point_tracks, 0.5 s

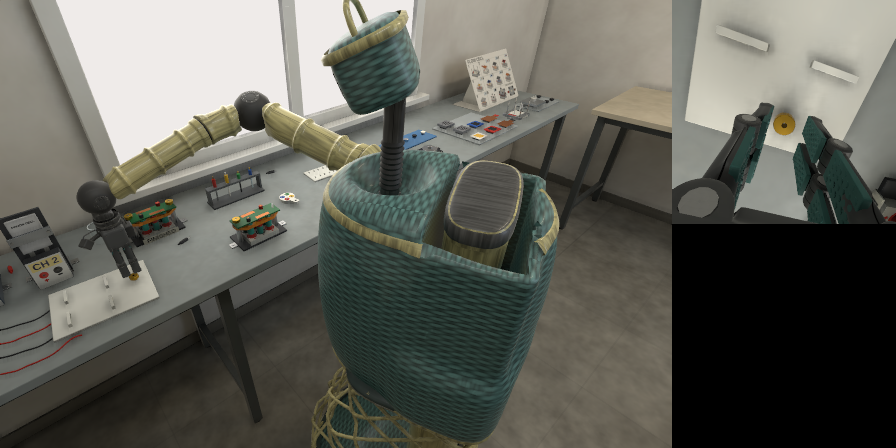R -602 119 1117, 3 81 58, -60 -45 66, 33. Base. Camera 1637, -3 -82 -58
0: (112.0, 231.1, 1.047)
1: (129.6, 269.1, 1.099)
2: (125.2, 259.6, 1.134)
base: (0.000, 0.000, 0.000)

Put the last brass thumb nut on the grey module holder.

0: (113.2, 232.2, 1.052)
1: (130.6, 270.0, 1.104)
2: (126.2, 260.6, 1.139)
